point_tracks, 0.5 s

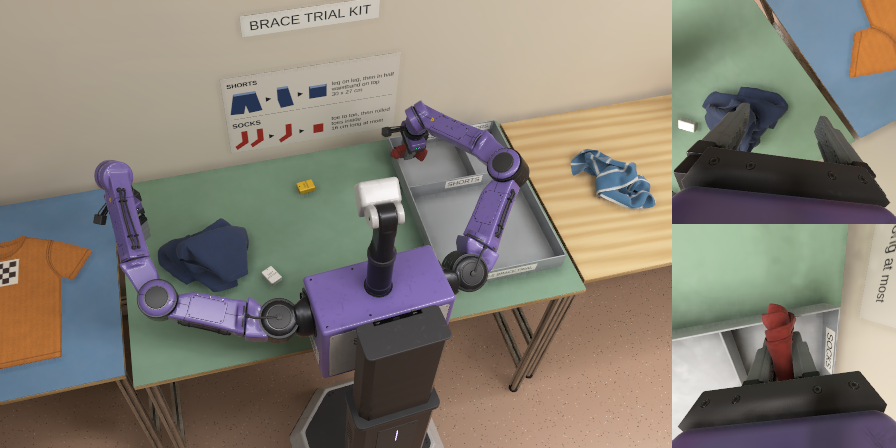R 225 -229 2232, -9 40 91, -29 -89 36, 24. L -557 6 1924, -1 60 80, -80 -49 36, 92. Base. Camera 1770, 1 -60 -80
0: (413.1, 131.3, 2.122)
1: (408.2, 156.7, 2.224)
2: (403.7, 144.9, 2.240)
10: (121.0, 197.6, 1.828)
11: (117.2, 215.3, 1.944)
12: (145.6, 235.3, 1.904)
base: (0.000, 0.000, 0.000)

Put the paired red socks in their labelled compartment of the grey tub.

0: (433.0, 124.2, 2.168)
1: (427.3, 148.5, 2.271)
2: (423.8, 138.5, 2.285)
10: (121.0, 197.6, 1.828)
11: (117.2, 215.3, 1.944)
12: (145.5, 235.4, 1.904)
